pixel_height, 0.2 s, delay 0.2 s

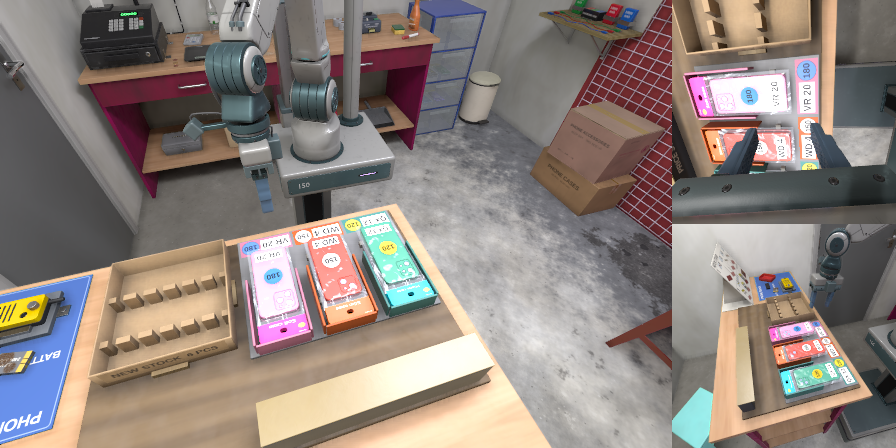R -139 406 459, 4 99 -14, -29 15 95, 60. Base. Camera 595, -1 73 69, 100 1 0

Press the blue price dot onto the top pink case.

R262176216497500498500 B500500500
